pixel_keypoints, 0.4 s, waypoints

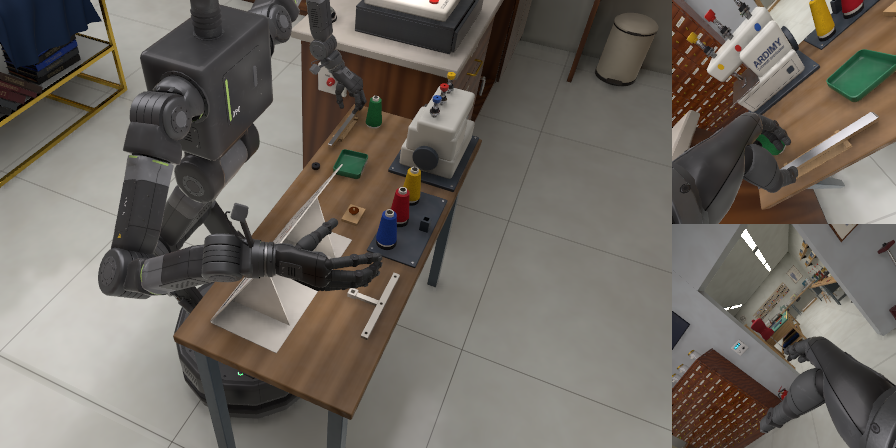R 29 30 1027, 79 -37 49, 61 53 -59, 96, tips 15 -12 123, 21 106 124, 4 106 125, -13 107 122, -28 104 102. L 43 -397 2021, -2 69 72, -91 -32 27, 34, tips 15 -22 124, 24 -71 126, 6 -72 125, -10 -40 66, -21 -39 60. Base. Camera 1240, 3 -70 -71

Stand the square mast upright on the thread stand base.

R459567500495498500537553500 L512301519505342517517347519t500500500i500500500m500500501r500500499l500500500 B500500500
